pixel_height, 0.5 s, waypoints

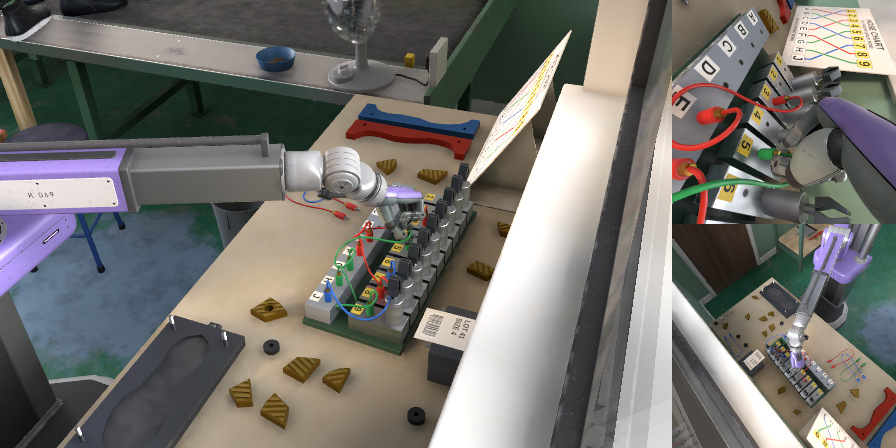R 105 875 1088, 33 91 -27, 64 0 77, 0, tips 15 41 122, 16 59 122, 6 34 81, -8 28 68, -17 30 59. Base. Camera 962, -3 61 79, 100 4 0

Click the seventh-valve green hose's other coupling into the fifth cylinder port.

R407242072500500500500t502519491i503482494m501499495r500500496l500501499 B500500500
